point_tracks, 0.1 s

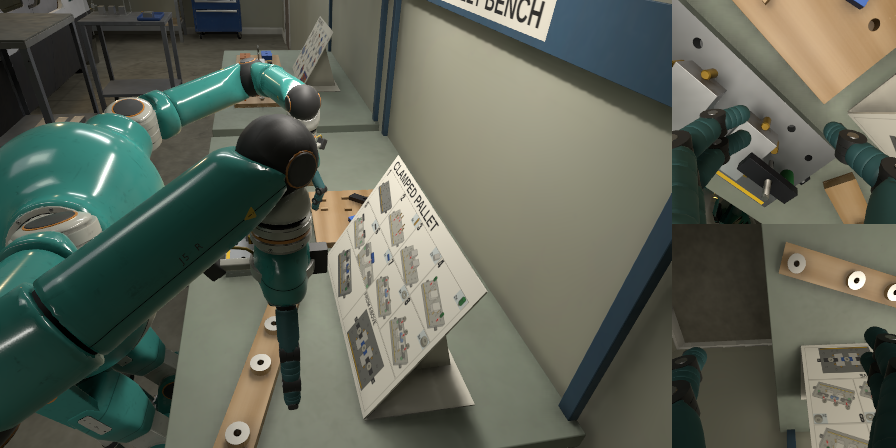R -58 134 515, -3 83 56, -17 -56 81, 126, tips 0 -75 146, 12 74 147, -12 74 147. L -81 -63 1048, -6 81 59, 78 40 -48, 61, tips 0 42 145, 12 -36 147, -12 -36 147. Base. Camera 663, 3 -83 -56
0: (281.4, 257.7, 0.448)
1: (291.1, 392.0, 0.456)
2: (280.9, 294.7, 0.575)
3: (0.000, -0.075, 0.146)
4: (0.012, 0.074, 0.147)
5: (-0.012, 0.074, 0.147)
10: (301.5, 151.1, 0.978)
11: (313.8, 203.0, 1.029)
12: (288.6, 190.3, 1.068)
13: (0.000, 0.042, 0.145)
14: (0.012, -0.036, 0.147)
15: (-0.012, -0.036, 0.147)
base: (0.000, 0.000, 0.000)

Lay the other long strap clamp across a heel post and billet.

0: (281.3, 257.7, 0.447)
1: (291.0, 392.1, 0.456)
2: (280.8, 294.7, 0.574)
10: (324.4, 143.8, 1.014)
11: (335.3, 191.8, 1.076)
12: (307.1, 185.6, 1.089)
13: (0.000, 0.036, 0.145)
14: (0.012, -0.033, 0.147)
15: (-0.012, -0.033, 0.147)
